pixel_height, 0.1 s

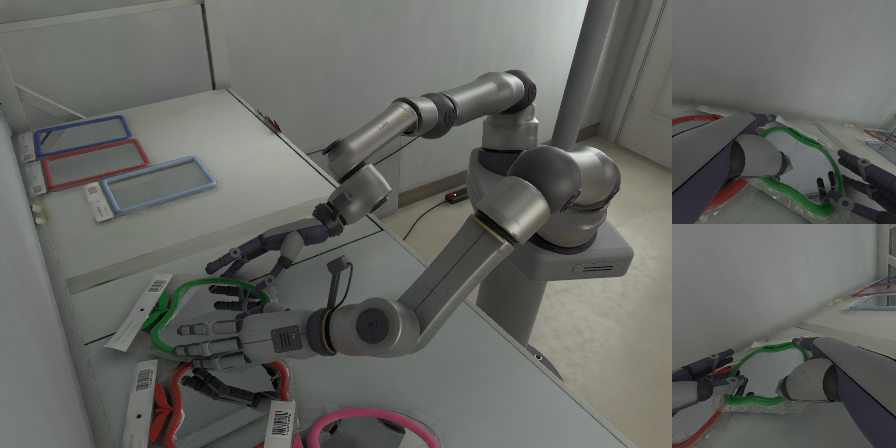R -114 640 665, -24 59 -77, -96 -4 27, 78, tips 20 65 128, 33 153 113, 5 166 115, -21 146 118. L -136 631 593, -42 56 71, 88 8 46, 78, tips 21 -64 128, 33 -153 112, 6 -165 115, -21 -144 120. Camera 666, 0 60 80, 100 0 0

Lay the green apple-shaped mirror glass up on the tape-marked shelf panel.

R268290032498496502499t501501499i500500500m500500500r501488509 L247313040501499502499t500499499i500500500m500500500r502511507
